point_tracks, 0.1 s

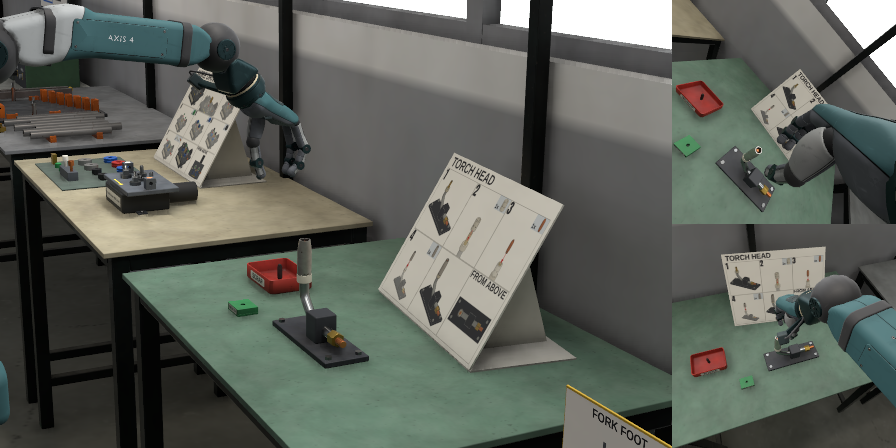R -101 -91 1845, 0 97 26, 83 -14 54, 36, tips 15 21 124, 21 72 125, 4 72 125. Camera 693, 1 -97 -26
0: (273.3, 95.4, 1.813)
1: (259.1, 169.9, 1.830)
2: (288.5, 165.9, 1.860)
3: (0.015, 0.021, 0.124)
4: (0.021, 0.072, 0.125)
5: (0.004, 0.072, 0.125)

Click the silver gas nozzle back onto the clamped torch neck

done
